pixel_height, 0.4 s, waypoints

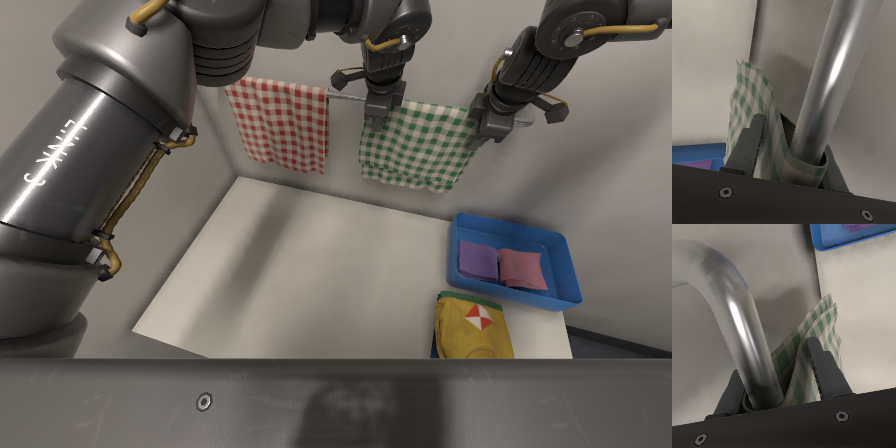R 316 354 482, 12 90 41, -25 43 -87, 44. L 103 351 541, 11 91 41, 24 -42 87, 36. Base. Head 0 56. Camera 758, 0 83 56, 100 0 0

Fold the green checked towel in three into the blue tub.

R475131408500500500489 L379114411500500500497 B500500500
